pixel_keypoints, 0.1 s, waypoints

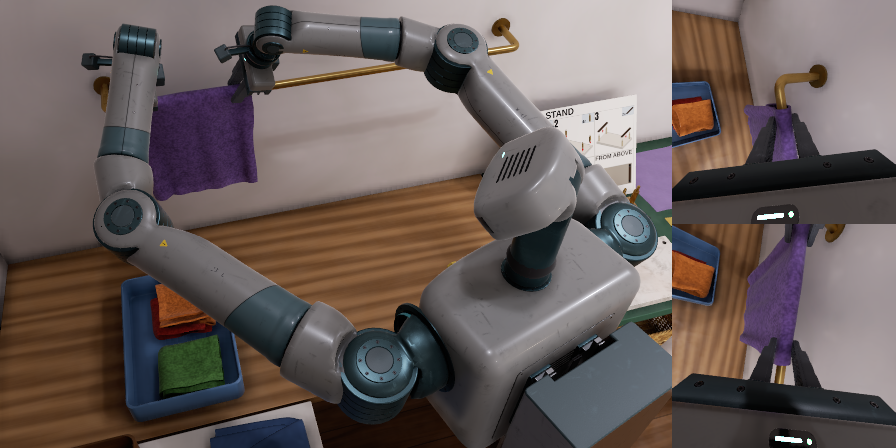R -219 -293 1359, -41 23 88, -22 -96 15, 27. L -415 -254 1325, -27 21 94, -22 -96 15, 29. Base. Camera 2099, 0 -68 -73

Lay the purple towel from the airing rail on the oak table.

R416261500401313500398287500 L305284500304307500308334501 B500500500
